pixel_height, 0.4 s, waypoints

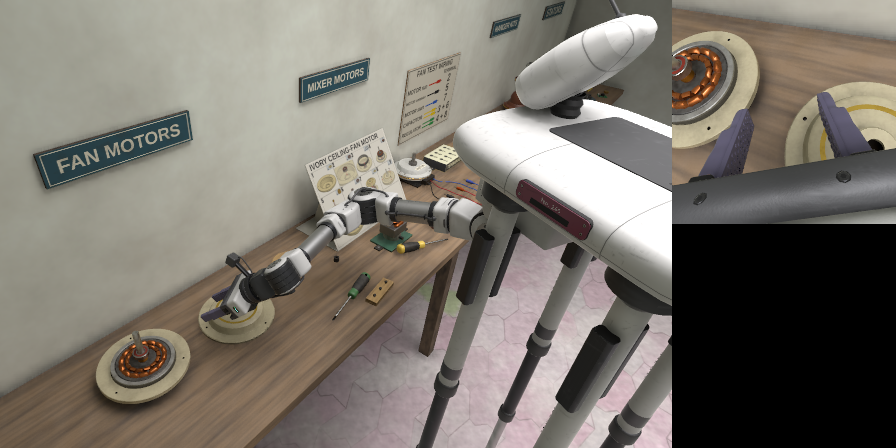R -266 812 789, -79 60 13, 16 1 99, 58. Base. Camera 919, 3 57 82, 100 -5 0

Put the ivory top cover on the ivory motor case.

R241292088500528497532 B500500500
